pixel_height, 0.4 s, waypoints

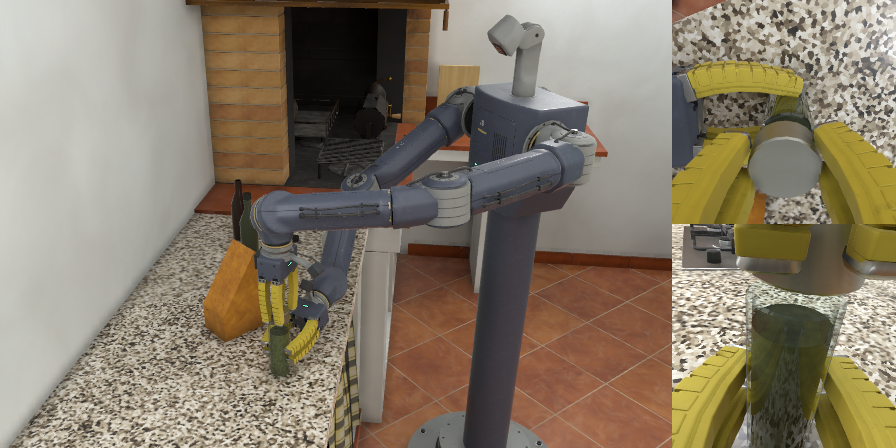R -128 874 1193, -48 21 -85, -87 0 49, 43. L -121 779 1201, 0 100 0, -36 0 -93, 41. Camera 932, 0 42 91, 100 0 0

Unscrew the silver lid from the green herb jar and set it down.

R277351058500500500491 L288327148501530500491
